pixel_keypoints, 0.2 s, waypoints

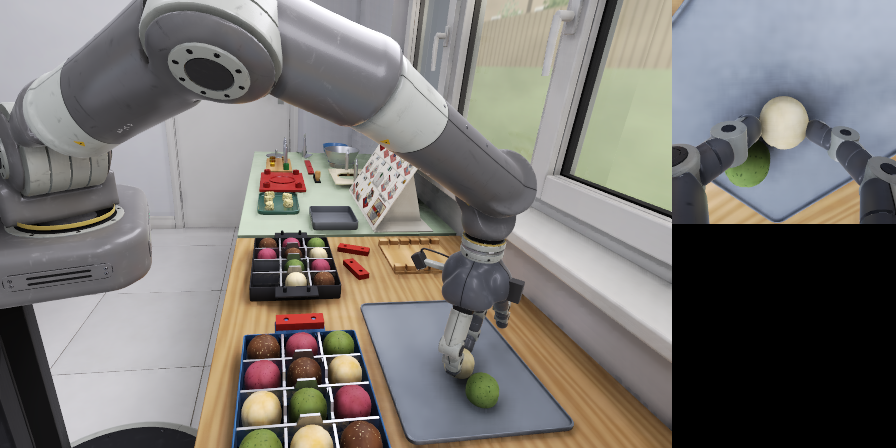R 204 206 642, -4 93 38, 60 -28 75, 37, tips 0 -32 176, 30 115 164, 0 29 178, -30 117 163. Base. Camera 462, 5 -93 -37

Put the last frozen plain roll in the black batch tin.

R636591499619696508629677491t500505499i500496503m500494498r500495504 B500500500
